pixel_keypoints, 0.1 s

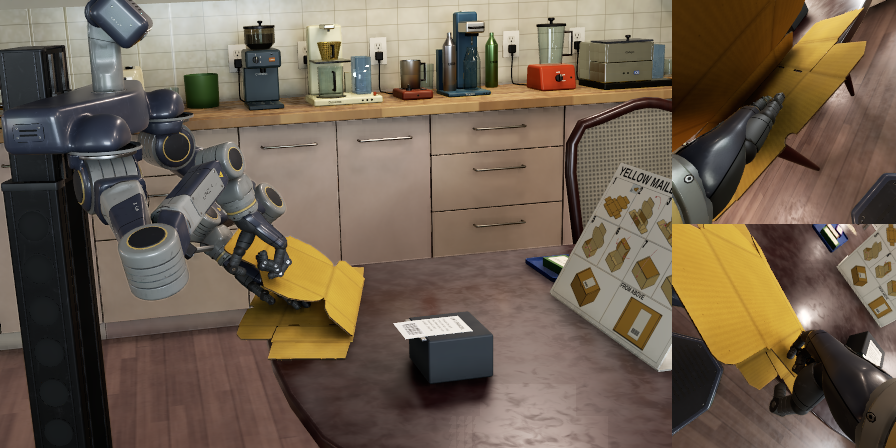R -149 104 1728, -20 97 14, 90 12 42, 27, tips 16 18 106, 16 76 107, 6 44 74, -10 40 66, -21 39 60. L -156 192 1924, 17 97 18, -90 7 43, 29, tips 56 -104 75, 27 -143 97, 4 -153 102, -18 -145 97, -39 -121 88. Base. Camera 1368, -4 -97 -24

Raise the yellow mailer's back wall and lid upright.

R430492501408583501428586500t500500500i500499500m500500500r500500500l500500500 L416558500416640500431640504t500500500i500500500m500516515r500500500l499498497 B500500500
